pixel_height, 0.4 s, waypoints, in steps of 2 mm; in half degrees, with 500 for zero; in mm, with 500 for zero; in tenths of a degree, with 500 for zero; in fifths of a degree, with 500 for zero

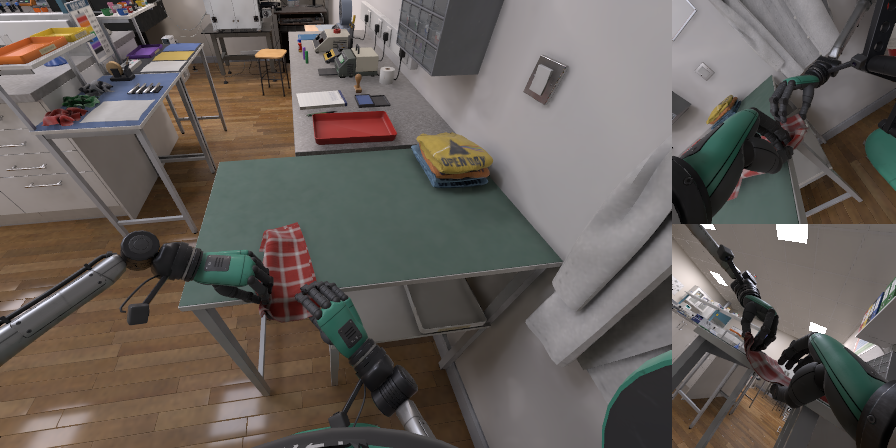R -60 519 264, -62 41 66, -29 -91 30, 32, tips 15 23 124, 21 69 125, 4 70 126, -13 68 121, -28 70 109. L -154 500 269, 31 95 3, -95 31 -10, 0, tips 18 -45 122, 23 -58 126, 4 -54 124, -13 -51 122, -28 -53 109. Base. Head -8 45. Camera 1423, 0 72 69, 100 0 0

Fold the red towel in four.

R305304453500500500487t500508499i500494499m500495499r500492500l500493500 L258297461t500480491i498517493m500505498r500500500l500500500 B500500500
